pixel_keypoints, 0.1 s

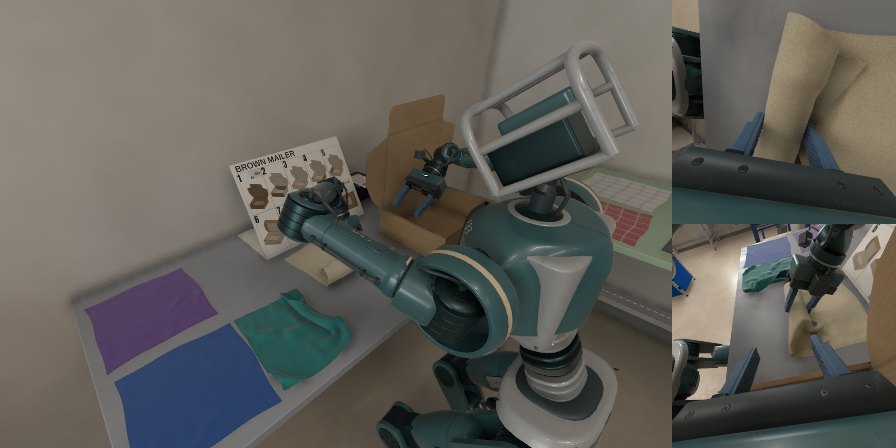R 209 -47 987, -60 78 -15, -65 -38 66, 70. L 49 97 978, 32 93 16, -57 6 82, 53. Base. Camera 624, -2 -86 -52

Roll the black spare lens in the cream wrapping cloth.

R593428500 L501492512509549499523547505 B500500500
